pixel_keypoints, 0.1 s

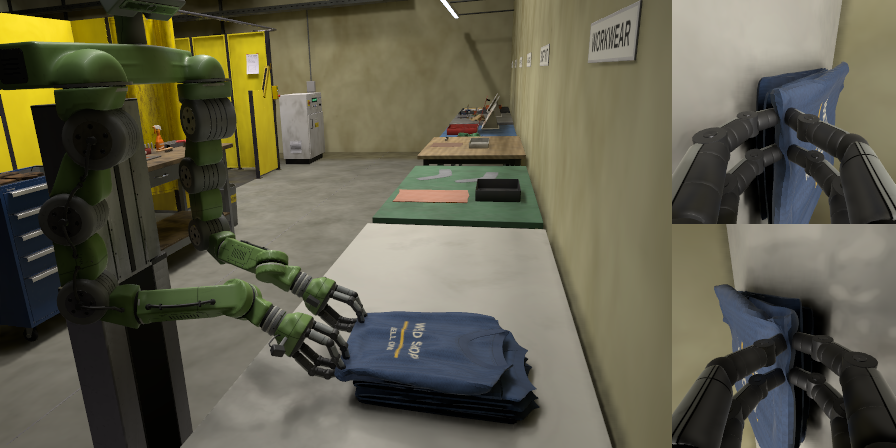R 10 289 1061, 86 51 -8, -45 82 37, 0, tips 18 -2 146, 18 14 146, -18 11 147, -18 -6 146. L 57 233 1240, 86 50 -8, 44 -82 -37, 1, tips 20 6 146, 18 -12 146, -18 -8 145, -18 10 145. Base. Camera 1448, -5 -96 -28

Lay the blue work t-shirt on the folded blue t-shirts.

R455658501506696500501706500t501509492i500479489m500480489r500517489 L481602500523636501521643499t499490494i500519490m500517490r500483490 B500500500
